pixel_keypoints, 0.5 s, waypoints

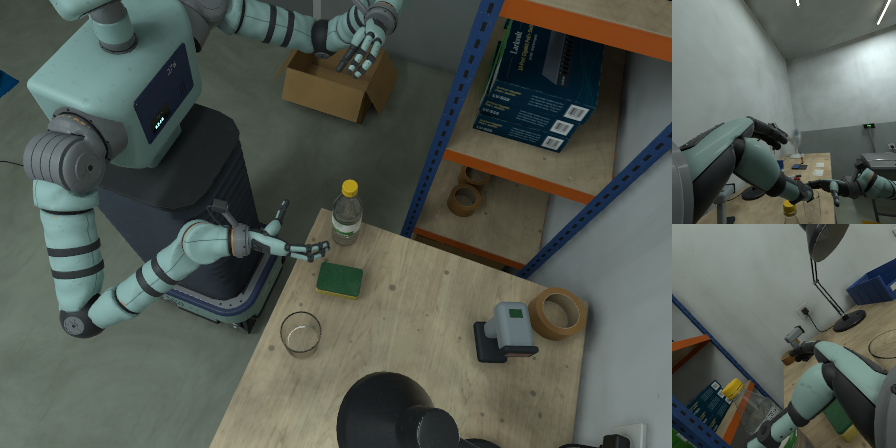R -56 -3 873, 75 -54 38, 66 67 -34, 81, tips 13 -21 98, 17 100 97, 3 102 97. L 21 -288 832, -61 78 12, -30 -37 88, 62, tips 13 -2 105, 18 -77 106, 4 -78 105. Camera 954, 3 -47 -88

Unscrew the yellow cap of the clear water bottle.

R420549500454471500487522499t500496497i500502499m500500500 L545195449507284481507290485t500497500i500503500m500503500
